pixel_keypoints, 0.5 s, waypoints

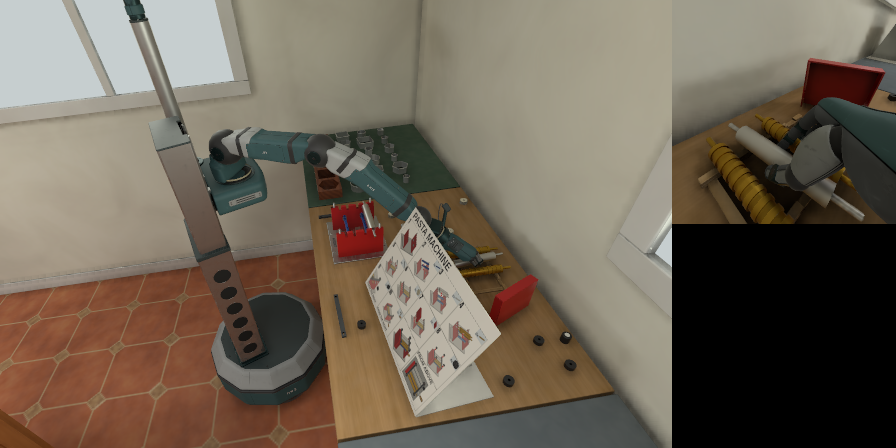R 438 111 1148, 59 41 69, 51 47 -72, 12, tips 14 28 124, 15 65 125, 7 44 67. Base. Camera 865, -8 -78 -62

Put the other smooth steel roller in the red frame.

R623514479635534477640539484t504522493i504481493m500500496 B500500500
